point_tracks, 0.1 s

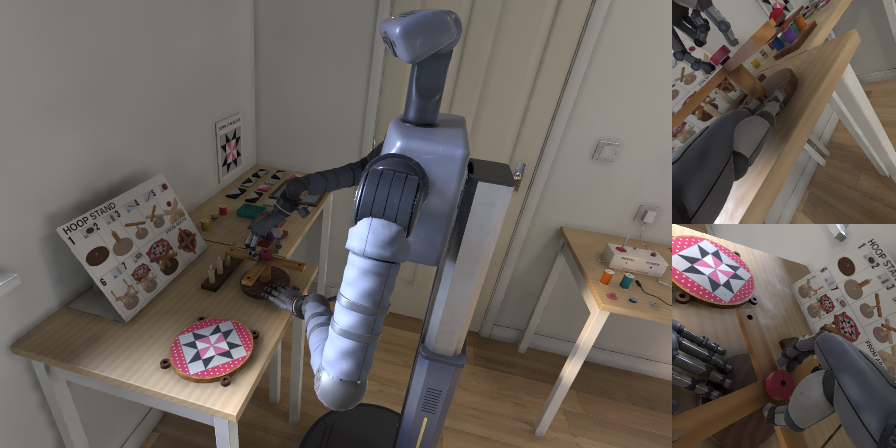R -218 87 1220, -8 87 49, -89 16 -42, 51, tips 15 13 124, 24 79 125, 6 80 126, -10 41 63, -22 39 57. L -143 277 1196, -26 70 66, 52 68 -52, 31, tips 56 -104 74, 27 -145 95, 4 -153 102, -18 -145 97, -40 -124 84. Base. Camera 1650, 8 -88 -48
0: (264.4, 217.2, 1.161)
1: (275.7, 249.1, 1.235)
2: (253.4, 253.4, 1.205)
3: (0.015, 0.013, 0.124)
4: (0.024, 0.079, 0.125)
5: (0.006, 0.080, 0.126)
6: (-0.010, 0.041, 0.063)
7: (-0.022, 0.039, 0.057)
10: (295.5, 290.9, 1.117)
11: (291.7, 320.8, 1.183)
12: (284.1, 307.5, 1.209)
13: (0.056, -0.104, 0.074)
14: (0.027, -0.145, 0.095)
15: (0.004, -0.153, 0.102)
16: (-0.018, -0.145, 0.097)
17: (-0.040, -0.124, 0.084)
base: (0.000, 0.000, 0.000)

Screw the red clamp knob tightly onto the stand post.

0: (264.2, 217.1, 1.162)
1: (272.8, 247.1, 1.244)
2: (255.2, 255.6, 1.194)
3: (0.015, 0.014, 0.124)
4: (0.024, 0.080, 0.125)
6: (-0.010, 0.041, 0.065)
7: (-0.021, 0.039, 0.058)
10: (294.6, 292.2, 1.119)
11: (290.5, 321.0, 1.187)
12: (285.0, 311.7, 1.206)
15: (0.002, -0.141, 0.113)
17: (-0.040, -0.125, 0.084)
